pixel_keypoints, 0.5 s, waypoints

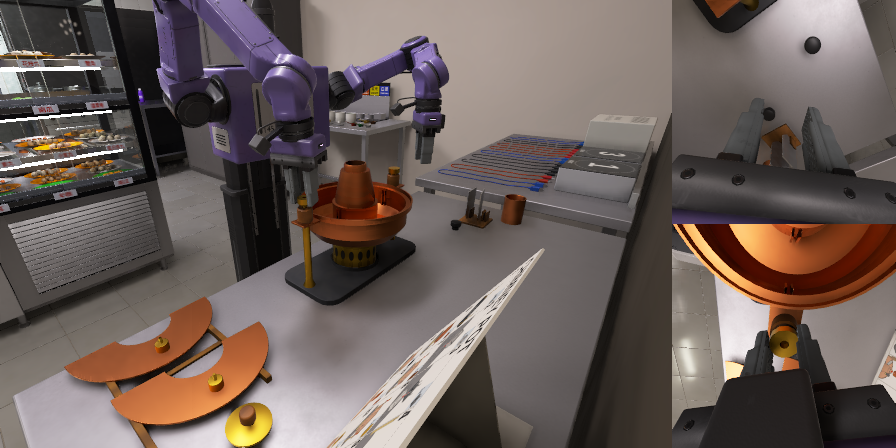R -63 -53 684, 7 86 50, 90 16 -41, 27. L 243 -186 963, 2 91 42, -8 -41 91, 40. Base. Camera 455, -2 -91 -41

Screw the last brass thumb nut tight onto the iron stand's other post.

R460370501454456504481462497 L589332500 B500500500
